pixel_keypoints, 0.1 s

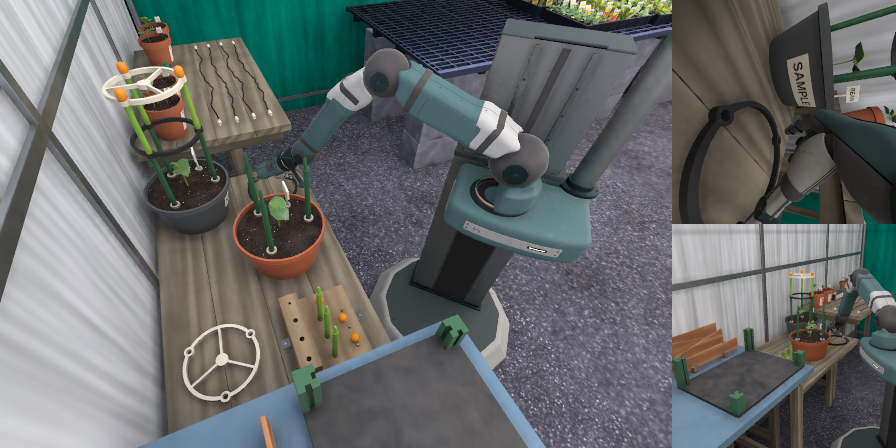R -235 -160 1170, -15 13 98, -98 10 -16, 82, tips 16 -26 117, 22 109 123, 5 32 86. Base. Camera 813, 1 -67 -74

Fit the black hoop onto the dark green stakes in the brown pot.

R431419505447432504418436505t500501500i500500500m500500498 B500500500
